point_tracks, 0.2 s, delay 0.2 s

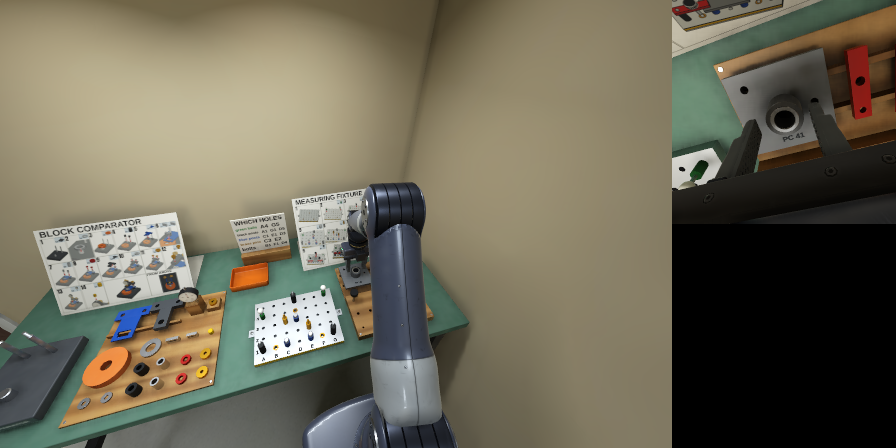R 77 165 866, 0 79 62, 97 -16 20, 52. Base. Camera 706, 0 -79 -61
0: (356.7, 242.9, 0.792)
1: (346.0, 267.5, 0.859)
2: (363.6, 263.8, 0.873)
base: (0.000, 0.000, 0.000)

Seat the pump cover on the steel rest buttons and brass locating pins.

0: (356.3, 247.9, 0.804)
1: (345.8, 271.8, 0.870)
2: (363.2, 268.1, 0.885)
